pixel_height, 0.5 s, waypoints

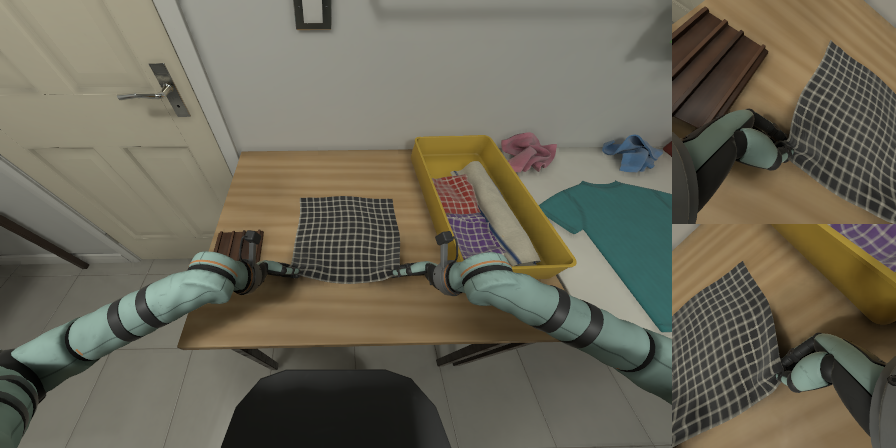R 135 519 243, -87 47 13, 47 73 50, 0, tips 12 43 101, 19 45 106, 5 47 106. L -91 518 244, 88 47 12, 46 -73 -51, 0, tips 14 -42 101, 18 -47 105, 3 -39 102. Base. Head 0 46. Camera 549, 0 81 59, 100 0 0

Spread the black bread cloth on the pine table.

R394273028500500500500t506524485i497477488m499487492 L296272029500500500500t504476485i499521489m501504498 B500500500
